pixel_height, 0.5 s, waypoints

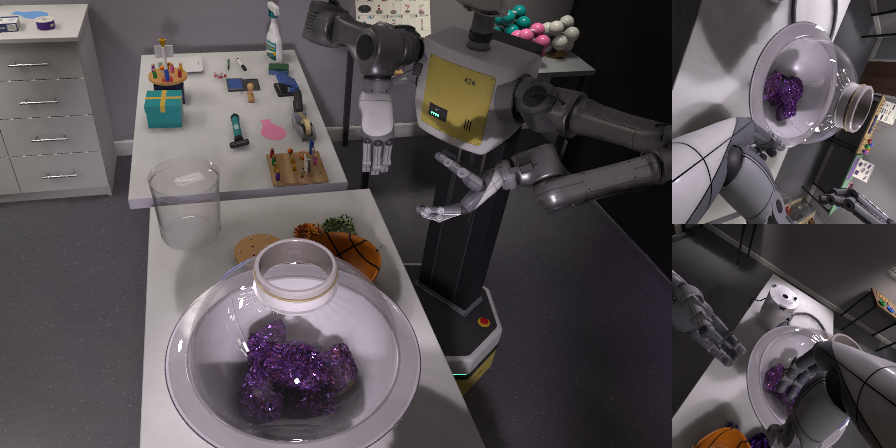R 126 682 1101, -1 96 26, 2 26 -96, 40, tips 14 23 134, 25 78 135, 7 79 135, -11 79 132. L 243 717 1061, -96 -17 23, 24 -91 34, 104, tips 9 10 133, 25 -112 135, 6 -113 135, -11 -113 131. Base. Camera 1204, 3 62 78, 100 -5 0

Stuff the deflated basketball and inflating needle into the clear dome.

R377157522499502500499t500500499i500500500m499500500 L435225407665433520500 B500500500
